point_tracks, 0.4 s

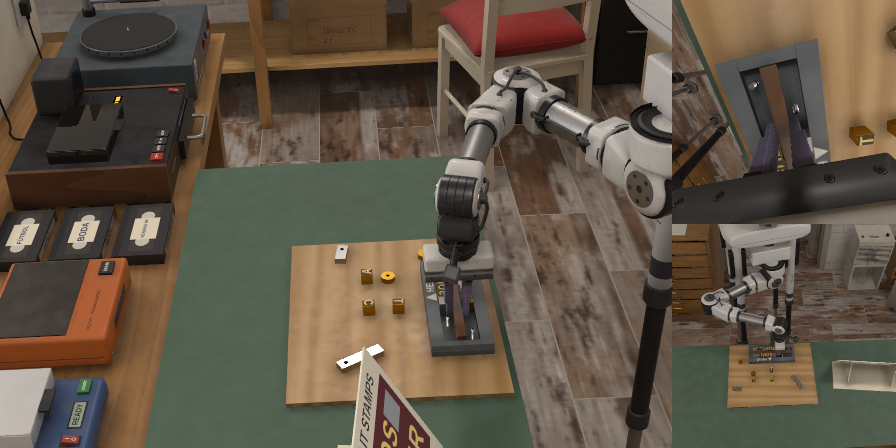R 206 141 1784, 6 83 56, -100 6 1, 15. Base. Camera 1150, -5 -83 -55
0: (456.9, 248.8, 1.717)
1: (466.7, 305.7, 1.784)
2: (446.0, 306.9, 1.784)
base: (0.000, 0.000, 0.000)

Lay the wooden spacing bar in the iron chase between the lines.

0: (456.7, 251.8, 1.723)
1: (462.3, 309.5, 1.788)
2: (450.4, 310.2, 1.788)
